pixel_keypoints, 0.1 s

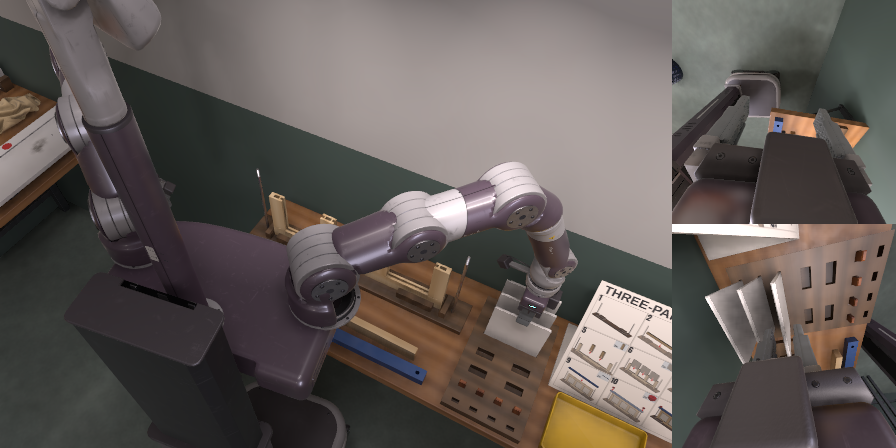R 434 205 1241, 1 62 78, -49 69 -54, 28. L -474 -22 1400, 2 63 78, 49 -68 54, 94. Base. Camera 1276, -2 -62 -78

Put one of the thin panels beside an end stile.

R701592503689622502683646502 L303438500331464500302508500
